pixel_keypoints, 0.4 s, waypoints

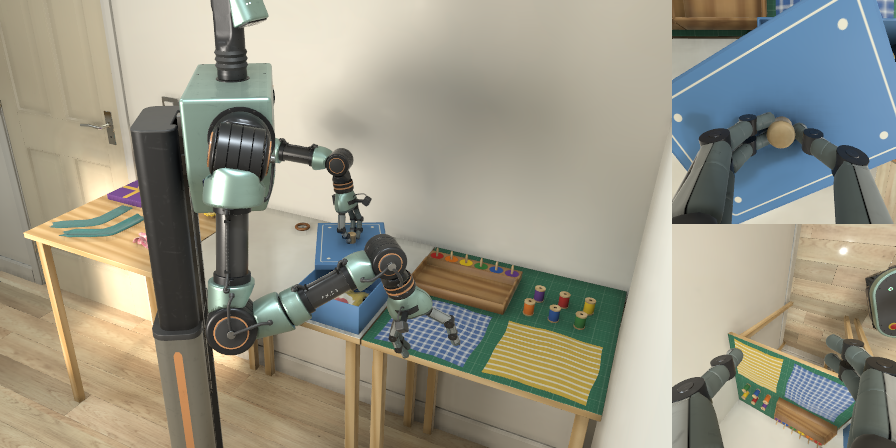R 193 248 1283, 42 79 44, -88 24 41, 92, tips 0 -55 146, 12 54 147, -12 54 147. L 46 37 1874, 15 92 35, -51 38 -77, 18, tips 0 17 145, 12 -18 146, -12 -19 146. Base. Camera 1819, 0 -90 -44

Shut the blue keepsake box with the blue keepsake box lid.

R570613500618670499566683501t500500500i500500500m500500500 L508478467510538469515534461t500481492i500516494m500517494 B500500500
